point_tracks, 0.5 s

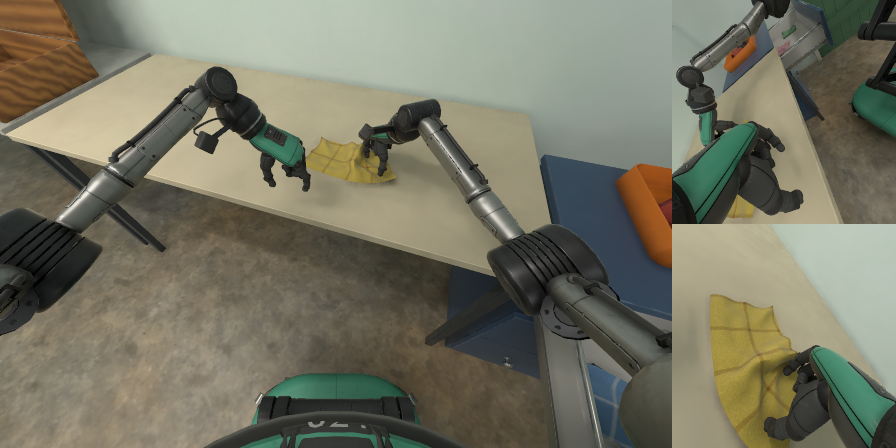R 104 -171 691, -1 58 81, -37 -76 54, 44, tips 15 6 124, 14 86 125, 7 43 74, -10 40 66, -22 39 59. L -107 -89 558, -5 54 84, -99 -15 4, 39, tips 15 -10 124, 15 -85 125, 6 -44 74, -10 -40 67, -21 -39 60. Base. Head 0 45. Camera 1254, 0 -59 -81
0: (379.2, 122.3, 0.593)
1: (377.8, 168.9, 0.674)
2: (367.4, 154.7, 0.708)
3: (0.015, 0.006, 0.124)
4: (0.014, 0.086, 0.125)
5: (0.007, 0.043, 0.074)
6: (-0.010, 0.040, 0.066)
7: (-0.022, 0.039, 0.059)
10: (280.4, 139.7, 0.458)
11: (274.7, 181.8, 0.560)
12: (300.6, 185.6, 0.557)
13: (0.015, -0.010, 0.124)
14: (0.015, -0.085, 0.125)
15: (0.006, -0.044, 0.074)
16: (-0.010, -0.040, 0.067)
17: (-0.021, -0.039, 0.060)
base: (0.000, 0.000, 0.000)
head: (0.001, 0.786)

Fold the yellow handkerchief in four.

0: (378.0, 125.1, 0.597)
1: (377.1, 171.1, 0.678)
2: (366.2, 157.0, 0.712)
3: (0.017, 0.006, 0.125)
4: (0.015, 0.085, 0.125)
7: (-0.021, 0.039, 0.059)
10: (280.4, 139.7, 0.459)
11: (274.8, 181.7, 0.560)
12: (300.6, 185.5, 0.558)
14: (0.015, -0.084, 0.125)
16: (-0.011, -0.040, 0.066)
17: (-0.022, -0.038, 0.060)
